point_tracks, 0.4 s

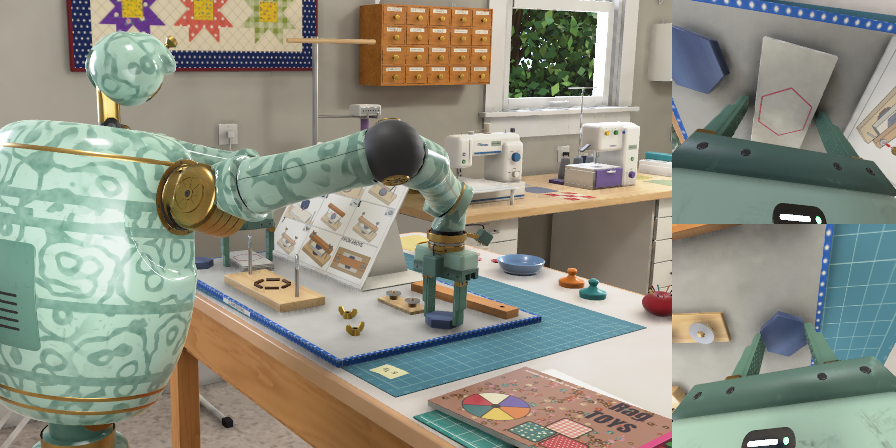R 192 161 1486, -1 98 20, 68 16 -71, 55. L -203 80 1917, -1 98 20, 90 -8 44, 94. Base. Camera 484, 1 -98 -20
0: (445.3, 247.7, 1.462)
1: (426.6, 308.3, 1.513)
2: (459.0, 318.0, 1.459)
10: (246.2, 206.6, 1.893)
11: (270.0, 255.3, 1.942)
12: (223.4, 260.3, 1.892)
base: (0.000, 0.000, 0.000)

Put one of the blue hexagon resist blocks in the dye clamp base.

0: (417.5, 217.4, 1.481)
1: (402.1, 279.1, 1.527)
2: (429.8, 285.9, 1.483)
10: (246.1, 206.6, 1.893)
11: (269.9, 255.3, 1.942)
12: (223.3, 260.3, 1.892)
